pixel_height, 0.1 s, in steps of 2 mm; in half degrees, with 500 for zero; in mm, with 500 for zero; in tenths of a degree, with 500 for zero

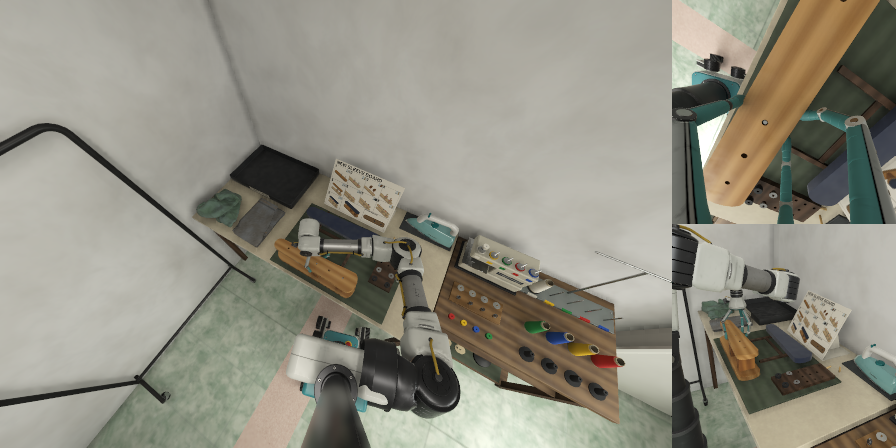R -95 1063 402, 4 100 -3, 46 1 89, 74, tips 0 -70 198, 22 19 198, -25 19 198. Base. Camera 1991, 0 87 49, 100 0 0

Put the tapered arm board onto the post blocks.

R316258462500500500485t500541498i497471494m500475496
